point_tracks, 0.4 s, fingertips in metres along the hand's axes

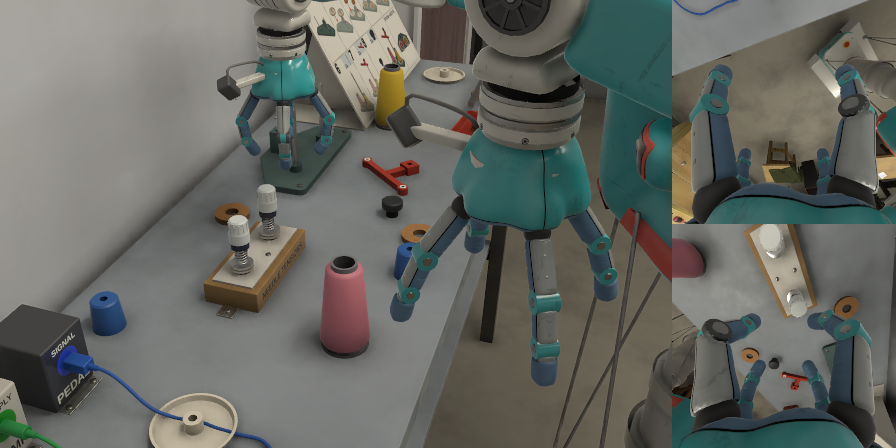R -65 -103 977, 1 85 53, -2 -53 85, 70, tips 0 -41 123, 42 0 123, 0 42 123, -42 0 123. L 118 50 516, 2 85 52, -13 -52 85, 126, tips 0 73 123, 73 0 123, 0 -73 123, -73 0 123. Base. Camera 599, -1 -85 -52
0: (281.3, 56.7, 0.914)
1: (284.5, 160.4, 0.939)
2: (287.3, 130.5, 1.015)
3 thumb: (0.000, -0.041, 0.123)
4 index: (0.042, 0.000, 0.123)
5 middle: (0.000, 0.042, 0.123)
6 ring: (-0.042, 0.000, 0.123)
10: (524.5, 137.8, 0.453)
11: (473.9, 238.8, 0.577)
12: (543.4, 366.9, 0.454)
13 thumb: (0.000, 0.073, 0.123)
14 index: (0.073, 0.000, 0.123)
15 middle: (0.000, -0.073, 0.123)
16 ring: (-0.073, 0.000, 0.123)
base: (0.000, 0.000, 0.000)

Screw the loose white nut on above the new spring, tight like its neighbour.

0: (310.2, 37.8, 0.902)
1: (315.6, 143.2, 0.927)
2: (312.2, 114.4, 1.003)
4 index: (0.041, 0.000, 0.123)
5 middle: (0.000, 0.041, 0.123)
10: (524.8, 138.4, 0.453)
11: (473.9, 239.4, 0.578)
12: (543.4, 367.5, 0.454)
